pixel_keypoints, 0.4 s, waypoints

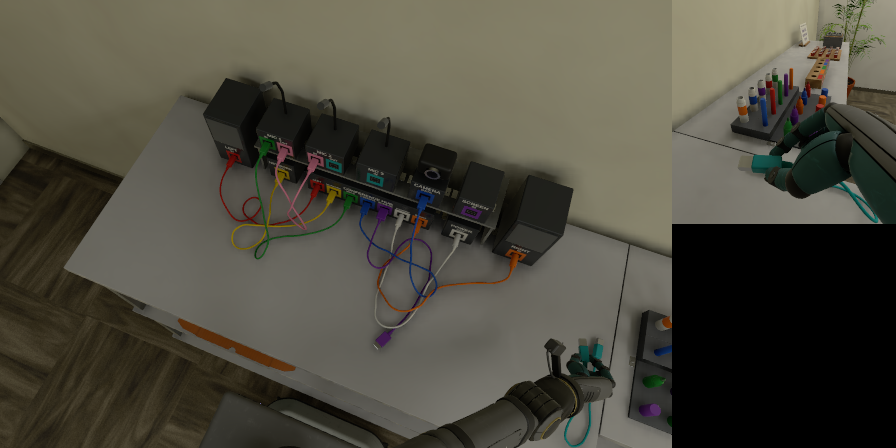R 430 235 830, 28 -30 91, 92 35 -17, 2, tips 11 29 103, 17 49 105, 5 38 53. Base. Camera 1000, -1 -42 -91

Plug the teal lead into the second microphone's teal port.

R735769442718696449727702450t507528486i502472484m500500500 B500500500
